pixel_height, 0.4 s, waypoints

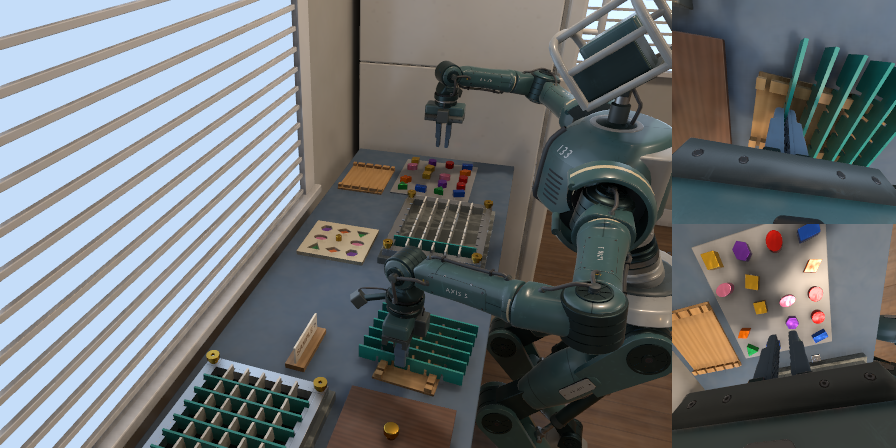R 311 659 1594, 0 100 0, 95 0 -32, 14. L 114 767 800, 0 100 0, 39 0 92, 3. Base. Camera 799, -1 51 86, 100 1 0

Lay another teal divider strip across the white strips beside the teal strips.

R442142140 L403331089500500500497 B500500500
